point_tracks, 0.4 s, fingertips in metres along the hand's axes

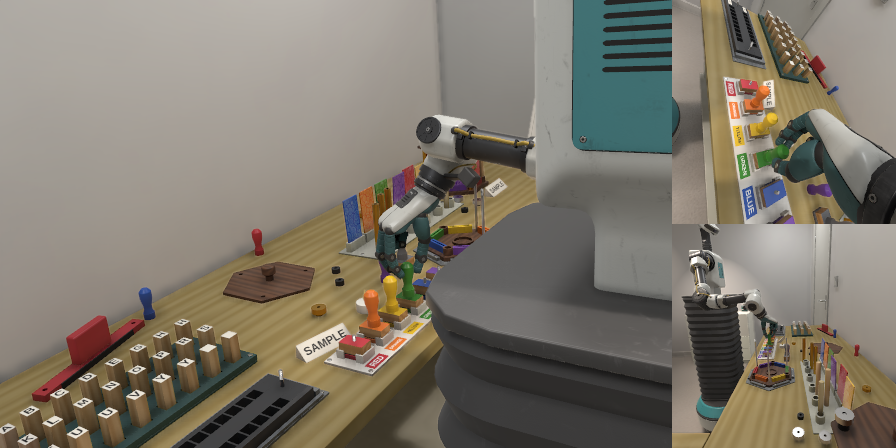R 123 76 1190, 10 94 31, -97 17 -20, 18, tips 15 29 125, 24 62 126, 6 63 126, -10 40 66, -22 39 59. Base. Camera 546, -10 -94 -32
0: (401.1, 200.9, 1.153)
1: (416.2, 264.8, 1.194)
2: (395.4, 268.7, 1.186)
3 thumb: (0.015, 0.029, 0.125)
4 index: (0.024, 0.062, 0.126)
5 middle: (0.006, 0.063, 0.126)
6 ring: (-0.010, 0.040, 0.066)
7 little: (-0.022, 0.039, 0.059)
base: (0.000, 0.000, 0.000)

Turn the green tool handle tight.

0: (402.1, 203.0, 1.152)
1: (412.7, 268.9, 1.186)
2: (401.5, 268.3, 1.194)
3 thumb: (0.018, 0.056, 0.115)
4 index: (0.022, 0.051, 0.122)
5 middle: (0.005, 0.050, 0.121)
6 ring: (-0.010, 0.040, 0.063)
7 little: (-0.021, 0.039, 0.057)
